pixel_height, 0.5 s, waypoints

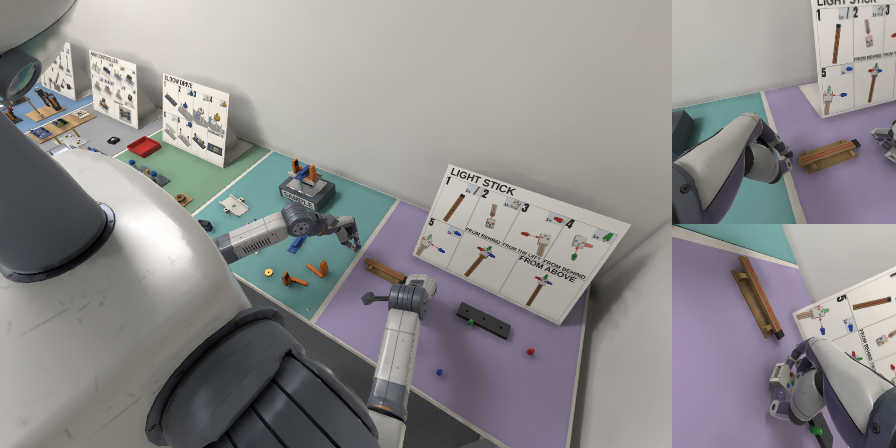R 198 794 382, 32 95 -8, 23 1 97, 15, tips 17 25 107, 18 66 108, 6 45 63, -10 42 56, -22 42 51. L 29 735 541, 46 83 -30, -54 0 -84, 0, tips 14 -38 124, 19 -49 125, 6 -44 68, -10 -41 61, -21 -40 55. Base. Camera 810, -4 76 65, 100 5 0

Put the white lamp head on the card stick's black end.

R419289011500536500485t501512494i502484492m500500500r500499501l500500500 L357254032499500498500t500496499i499499500m500500500r500500500l500500501
